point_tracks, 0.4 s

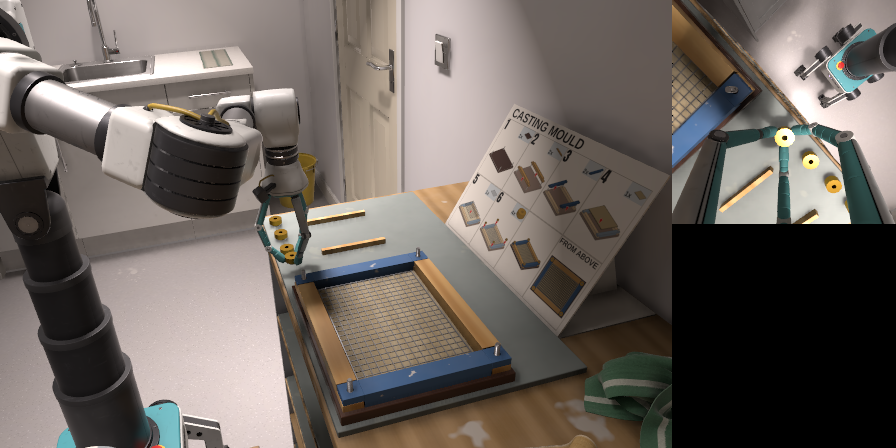R -85 63 1095, 5 88 47, -56 -36 74, 23, tips 0 -17 199, 16 9 200, -15 9 199. Base. Camera 1459, -6 -88 -47
0: (285.9, 200.3, 1.038)
1: (297.3, 259.5, 1.079)
2: (286.3, 250.6, 1.111)
3: (0.000, -0.017, 0.199)
4: (0.016, 0.009, 0.200)
5: (-0.015, 0.009, 0.199)
base: (0.000, 0.000, 0.000)

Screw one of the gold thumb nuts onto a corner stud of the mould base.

0: (284.3, 187.5, 0.988)
1: (297.5, 246.0, 1.041)
2: (283.0, 245.2, 1.047)
3: (0.000, -0.005, 0.195)
4: (-0.003, -0.002, 0.192)
5: (0.003, -0.001, 0.193)
